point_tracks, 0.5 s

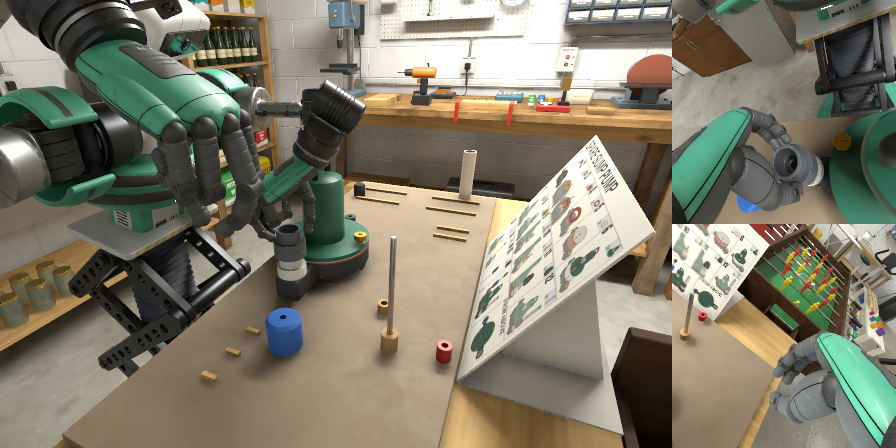R -101 -9 321, 3 90 43, 94 12 -32, 16, tips 15 32 124, 24 63 125, 6 62 125, -10 40 66, -22 39 59. L -81 8 653, 11 86 50, 99 -14 3, 48, tips 14 -15 124, 24 -78 126, 5 -78 125, -9 -40 59, -22 -40 54. Base. Camera 1254, -3 -90 -43
0: (186.6, 57.6, 0.269)
1: (197.5, 210.3, 0.327)
2: (233.0, 215.2, 0.315)
3: (0.015, 0.032, 0.124)
4: (0.024, 0.063, 0.125)
5: (0.006, 0.062, 0.125)
6: (-0.010, 0.040, 0.066)
7: (-0.022, 0.039, 0.059)
10: (274.6, 161.8, 0.593)
11: (307.2, 225.0, 0.654)
12: (267.8, 230.5, 0.652)
13: (0.014, -0.015, 0.124)
14: (0.024, -0.078, 0.126)
15: (0.005, -0.078, 0.125)
16: (-0.009, -0.040, 0.059)
17: (-0.022, -0.040, 0.054)
base: (0.000, 0.000, 0.000)

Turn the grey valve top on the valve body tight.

0: (186.5, 57.6, 0.269)
1: (197.3, 210.3, 0.327)
2: (233.0, 215.2, 0.315)
4: (0.023, 0.063, 0.126)
7: (-0.021, 0.040, 0.058)
10: (278.0, 163.1, 0.589)
11: (304.3, 221.6, 0.669)
12: (270.1, 235.6, 0.637)
13: (0.015, -0.015, 0.124)
15: (0.006, -0.078, 0.125)
16: (-0.010, -0.041, 0.064)
17: (-0.021, -0.039, 0.059)
